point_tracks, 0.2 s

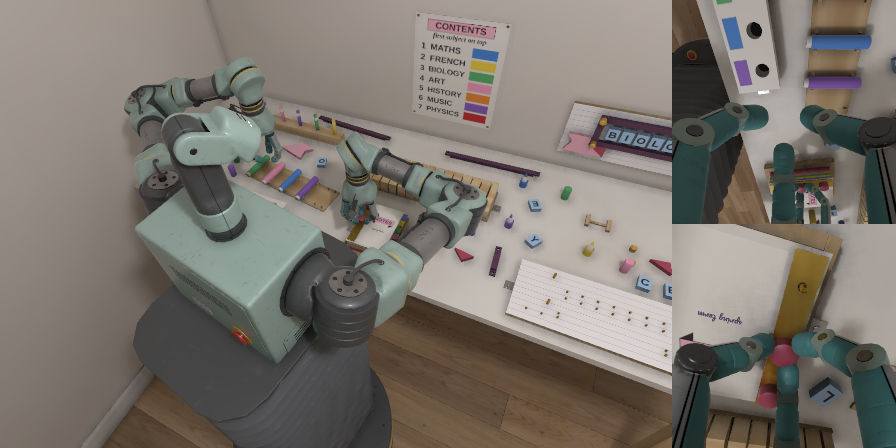R 71 -19 1209, 10 63 77, -73 -48 49, 18, tips 0 -17 146, 15 7 146, -13 12 146. L -189 -190 1198, 11 63 77, 9 -77 63, 29, tips 0 23 147, 19 -11 147, -20 -11 147. Base. Camera 996, -10 -63 -77
0: (357.8, 185.8, 1.117)
1: (365.6, 219.3, 1.199)
2: (355.4, 212.9, 1.218)
3: (0.000, -0.017, 0.146)
4: (0.015, 0.007, 0.146)
5: (-0.013, 0.012, 0.146)
10: (255.6, 118.2, 1.106)
11: (268.1, 147.9, 1.214)
12: (264.6, 160.0, 1.183)
13: (0.000, 0.023, 0.147)
14: (0.019, -0.011, 0.147)
15: (-0.020, -0.011, 0.147)
base: (0.000, 0.000, 0.000)

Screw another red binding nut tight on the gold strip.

0: (357.8, 185.5, 1.116)
1: (366.1, 219.4, 1.198)
2: (354.9, 212.4, 1.218)
3: (0.000, -0.019, 0.146)
4: (0.017, 0.009, 0.146)
5: (-0.015, 0.012, 0.146)
10: (255.2, 115.7, 1.146)
11: (267.5, 144.7, 1.254)
12: (263.8, 156.4, 1.222)
14: (0.020, -0.011, 0.147)
15: (-0.020, -0.012, 0.147)
